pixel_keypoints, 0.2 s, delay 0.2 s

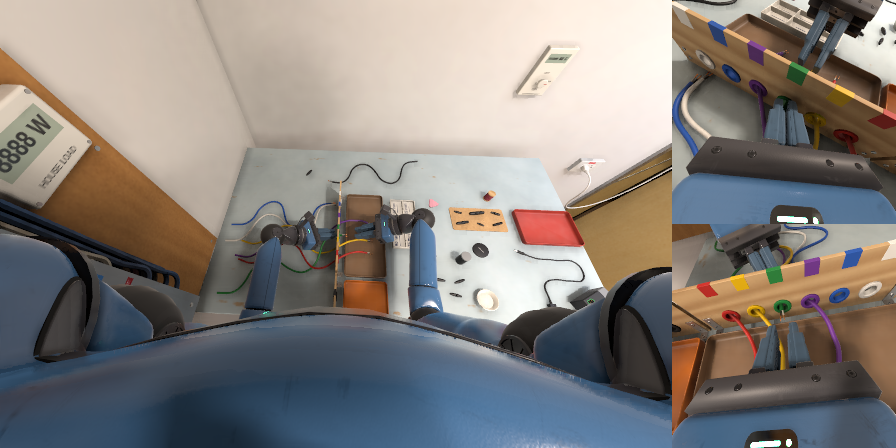R 84 33 820, -85 21 48, 5 -88 47, 16. L -17 38 828, 79 1 61, 33 83 -44, 6. Base. Camera 798, 0 -47 -88

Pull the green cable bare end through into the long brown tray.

R547503504 L466515500494516503493511497 B500500500
